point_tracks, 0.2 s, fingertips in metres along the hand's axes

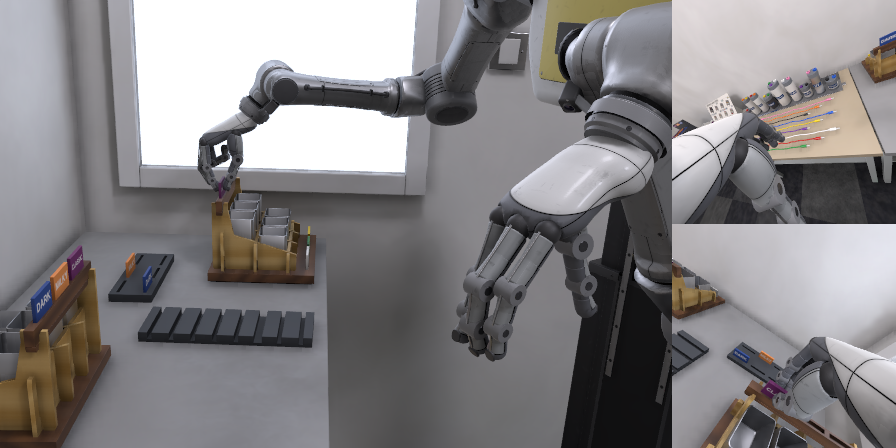R -231 -82 1391, -3 97 23, -100 -2 -6, 1, tips 17 41 134, 26 58 135, 7 57 135, -11 47 60. L 155 72 556, -3 95 31, 85 -14 51, 104, tips 9 10 133, 25 -112 135, 6 -113 135, -11 -113 131. Base. Camera 560, 4 -95 -31
0: (219.7, 122.5, 1.364)
1: (225.3, 182.6, 1.392)
2: (214.8, 182.4, 1.390)
3 thumb: (0.017, 0.041, 0.134)
4 index: (0.026, 0.058, 0.135)
5 middle: (0.007, 0.057, 0.135)
6 ring: (-0.011, 0.047, 0.060)
10: (547.1, 167.8, 0.519)
11: (578.8, 298.1, 0.588)
12: (470.3, 329.8, 0.525)
13 thumb: (0.009, 0.010, 0.133)
14 index: (0.025, -0.112, 0.135)
15 middle: (0.006, -0.113, 0.135)
16 ring: (-0.011, -0.113, 0.131)
base: (0.000, 0.000, 0.000)

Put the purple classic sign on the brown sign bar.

0: (219.7, 123.2, 1.364)
1: (225.7, 183.2, 1.392)
2: (214.5, 183.0, 1.391)
3 thumb: (0.017, 0.040, 0.134)
4 index: (0.025, 0.059, 0.135)
5 middle: (0.007, 0.058, 0.135)
10: (546.7, 167.8, 0.519)
11: (578.6, 298.0, 0.588)
12: (470.1, 329.8, 0.525)
